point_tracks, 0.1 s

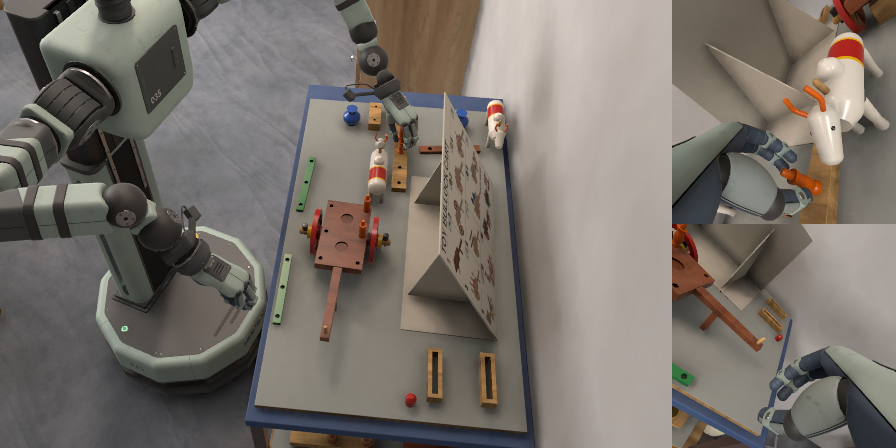R -172 132 1153, 6 65 76, 94 21 -25, 18, tips 13 24 105, 19 55 106, 5 54 106, -9 33 55. L 158 -199 1576, 11 73 67, -62 -48 62, 26, tips 12 -20 105, 20 -59 105, 5 -59 106, -8 -34 55. Base. Camera 1171, 2 -62 -78
0: (223.9, 256.8, 1.061)
1: (227.2, 295.8, 1.157)
2: (246.7, 300.9, 1.148)
3: (0.013, 0.024, 0.105)
4: (0.019, 0.055, 0.106)
5: (0.005, 0.054, 0.106)
6: (-0.009, 0.033, 0.055)
10: (398.2, 97.4, 1.496)
11: (394.1, 136.5, 1.591)
12: (407.3, 144.2, 1.562)
13: (0.012, -0.020, 0.105)
14: (0.020, -0.059, 0.105)
15: (0.005, -0.059, 0.106)
16: (-0.008, -0.034, 0.055)
base: (0.000, 0.000, 0.000)

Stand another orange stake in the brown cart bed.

0: (223.7, 256.6, 1.061)
1: (227.0, 295.6, 1.158)
2: (246.8, 300.8, 1.148)
5: (0.004, 0.053, 0.106)
6: (-0.009, 0.033, 0.056)
10: (397.5, 101.5, 1.506)
11: (393.5, 140.2, 1.601)
12: (406.6, 147.8, 1.572)
16: (-0.008, -0.034, 0.054)
